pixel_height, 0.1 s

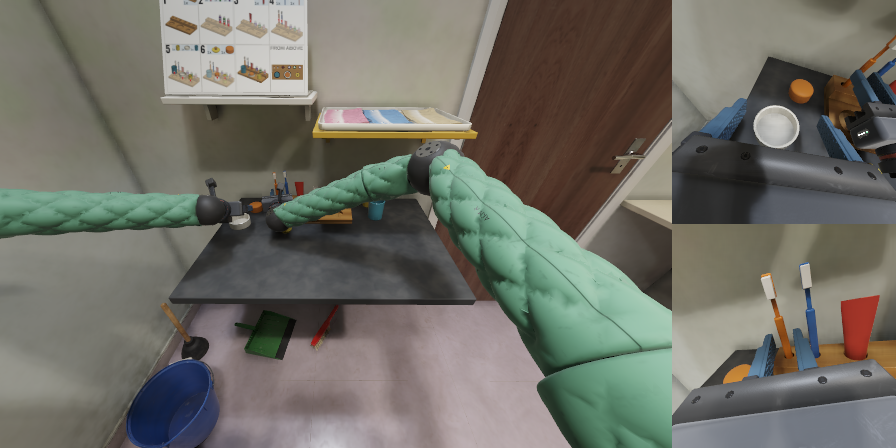R -240 423 832, -24 0 97, 97 0 24, 26. L -371 432 712, -8 50 86, 100 0 9, 99. Base. Head 0 34. Camera 514, 0 57 82, 100 0 0

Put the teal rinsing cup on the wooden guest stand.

R279192099495499499517 L234208082 B500500500
